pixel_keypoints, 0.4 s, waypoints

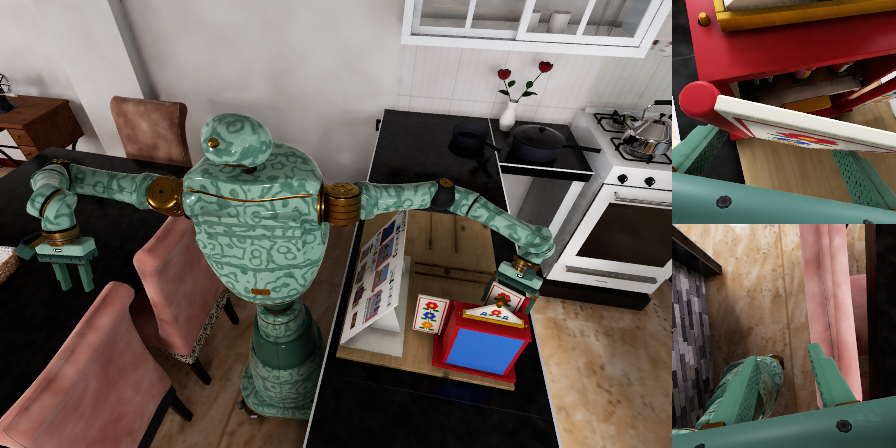R -625 147 887, -2 92 40, -100 -5 6, 46. L 479 239 1052, -34 91 25, -78 -42 46, 98. Base. Camera 1071, -1 -74 -68

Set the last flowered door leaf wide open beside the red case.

R229523500 L687575494650615493686644498 B500500500
